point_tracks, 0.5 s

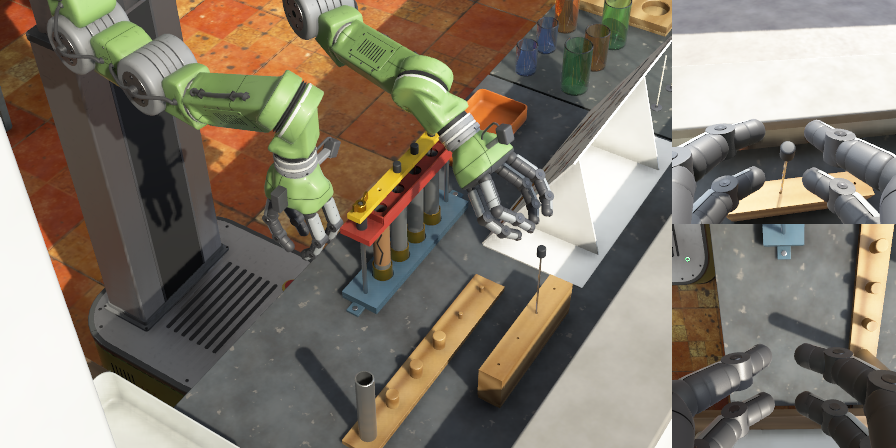R -46 23 1633, 6 70 71, 82 37 -43, 14, tips 18 -15 147, 18 15 146, -18 15 146, -18 -15 146. L 283 -6 1642, 62 78 -1, -69 54 -49, 25, tips 18 21 147, 18 -21 146, -18 -21 147, -18 21 147. Base. Camera 2147, -6 -70 -71
0: (297.0, 179.3, 1.547)
1: (294.3, 234.7, 1.640)
2: (313.2, 243.6, 1.625)
3: (0.018, -0.015, 0.147)
4: (0.018, 0.015, 0.146)
5: (-0.018, 0.015, 0.146)
6: (-0.018, -0.015, 0.146)
10: (477.1, 154.9, 1.644)
11: (519.0, 227.2, 1.631)
12: (537.5, 210.6, 1.653)
13: (0.018, 0.021, 0.147)
14: (0.018, -0.021, 0.146)
15: (-0.018, -0.021, 0.147)
16: (-0.018, 0.021, 0.147)
base: (0.000, 0.000, 0.000)

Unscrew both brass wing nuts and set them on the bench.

0: (297.5, 180.0, 1.547)
1: (298.7, 237.1, 1.637)
2: (309.8, 242.4, 1.628)
3: (0.018, -0.006, 0.143)
4: (0.018, 0.003, 0.142)
5: (-0.018, 0.003, 0.142)
6: (-0.018, -0.003, 0.142)
10: (473.7, 145.5, 1.646)
11: (516.9, 216.0, 1.641)
12: (529.8, 203.7, 1.660)
13: (0.018, 0.014, 0.147)
14: (0.018, -0.016, 0.146)
15: (-0.018, -0.016, 0.147)
16: (-0.018, 0.015, 0.147)
